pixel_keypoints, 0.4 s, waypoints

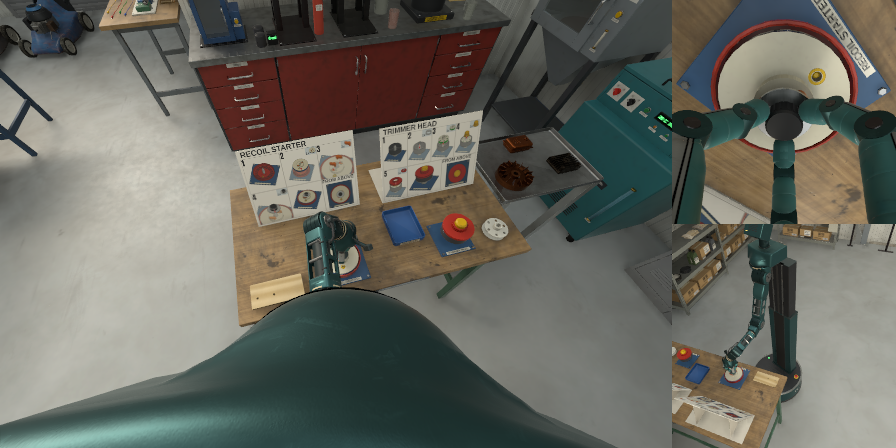R 16 94 913, 0 51 86, -85 45 -26, 28, tips 0 -22 153, 19 11 152, -20 11 153. Base. Camera 918, 0 -52 -86

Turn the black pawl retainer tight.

R504514500507536497501542503t500533479i462478470m538478470 B500500500
